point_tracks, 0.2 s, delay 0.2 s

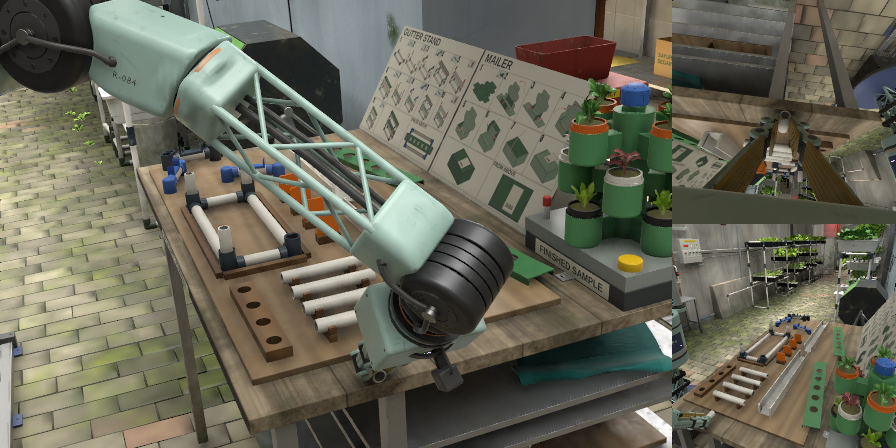R 56 187 1073, -18 40 90, -94 19 -28, 20. Base. Camera 628, -7 -92 -39
0: (398.7, 336.8, 0.965)
1: (389.8, 357.5, 1.078)
2: (362.4, 364.6, 1.067)
base: (0.000, 0.000, 0.000)

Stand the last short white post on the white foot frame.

0: (394.0, 307.4, 0.959)
1: (379.8, 334.4, 1.068)
2: (365.9, 337.8, 1.063)
